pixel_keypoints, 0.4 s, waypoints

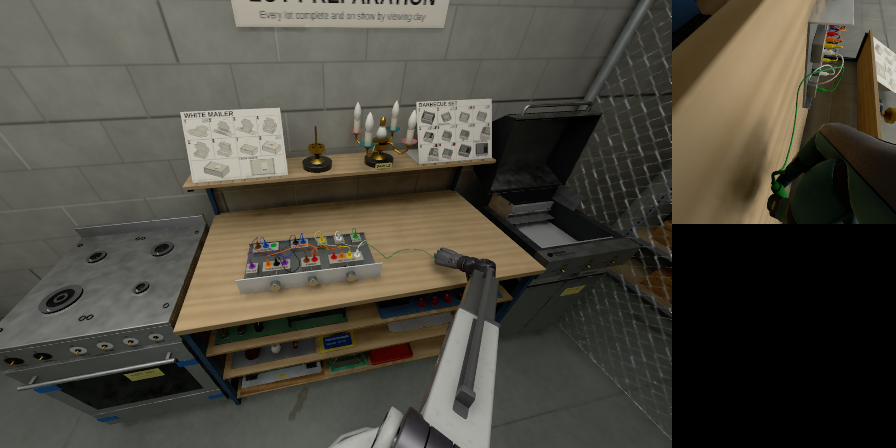R 477 155 1100, 20 -5 98, -96 -19 18, 0, tips 15 39 123, 16 61 122, 7 33 74, -8 29 66, -17 30 59. Base. Camera 826, 0 -79 -61

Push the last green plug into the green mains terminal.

R607520445604519448597516452t501511496i501492498m500500500r500500498l501500502 B500500500
